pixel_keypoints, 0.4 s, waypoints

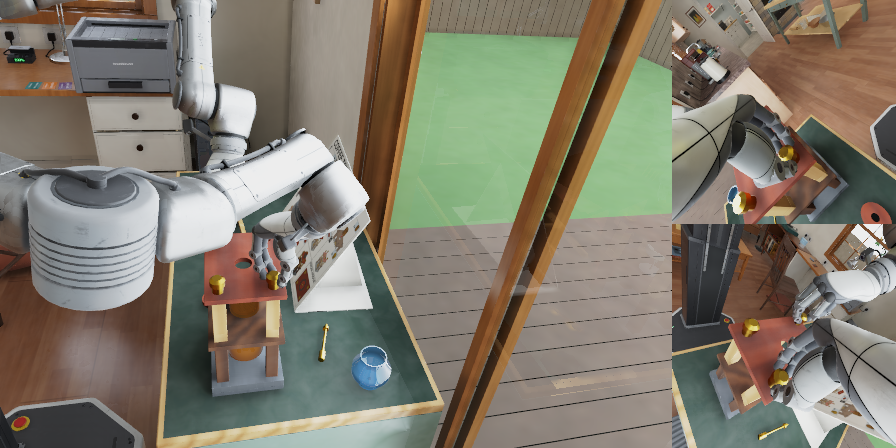R -107 88 876, -9 82 57, -72 -44 53, 18, tips 16 32 134, 26 67 135, 7 67 135, -11 47 60. L -230 11 968, -8 82 57, 5 -57 82, 18, tips 16 -32 134, 26 -67 135, 6 -67 135, -11 -46 60. Base. Camera 866, 9 -82 -57

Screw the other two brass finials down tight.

R439492501439582503435570500t502524492i498488496m499489495r500499500 L376427501383504494375513508t501476492i498510497m500512496r500500500 B500500500
